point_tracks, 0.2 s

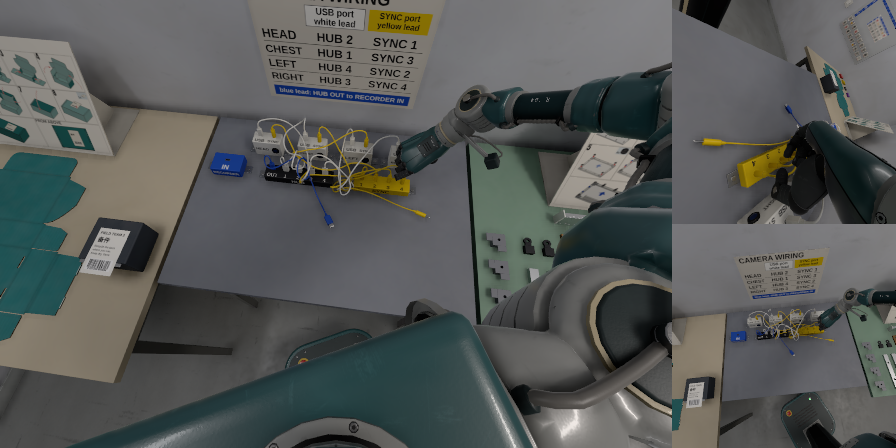R 187 -134 756, -7 15 99, -87 48 -14, 8, tips 17 31 106, 18 63 108, 6 43 74, -10 40 66, -21 39 60. Base. Head -18 65. Camera 741, 0 -41 -91
0: (425.2, 153.1, 0.638)
1: (412.1, 168.5, 0.758)
2: (403.2, 173.4, 0.754)
3: (0.017, 0.031, 0.106)
4: (0.018, 0.063, 0.108)
5: (0.006, 0.043, 0.074)
6: (-0.010, 0.040, 0.066)
7: (-0.021, 0.039, 0.060)
base: (0.000, 0.000, 0.000)
head: (-0.316, 1.142)

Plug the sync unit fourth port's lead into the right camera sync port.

0: (421.7, 154.9, 0.646)
1: (412.1, 173.8, 0.764)
2: (403.9, 179.6, 0.760)
4: (0.018, 0.062, 0.107)
5: (0.006, 0.043, 0.075)
6: (-0.010, 0.040, 0.065)
